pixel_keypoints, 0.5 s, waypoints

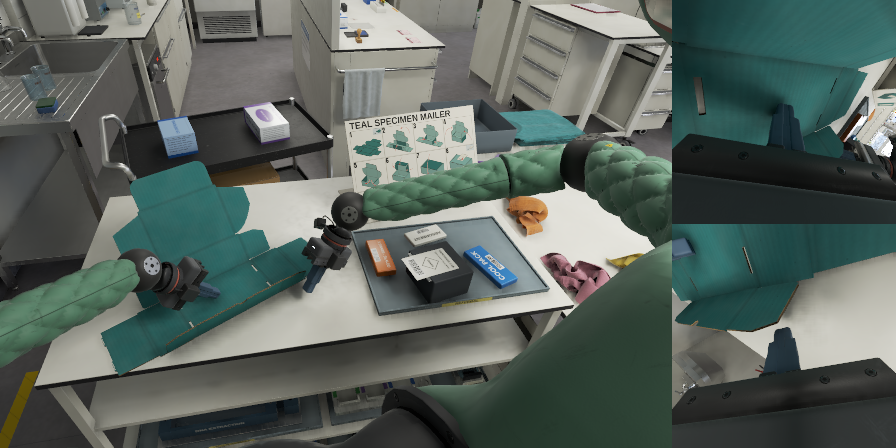R -64 149 993, -47 85 23, 64 14 75, 0. L -294 165 1002, 49 35 80, 61 -79 -4, 0. Base. Camera 774, 2 -78 -62

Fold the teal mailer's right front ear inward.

R478505538453566538459568538 L340587505383599504376611504 B500500500
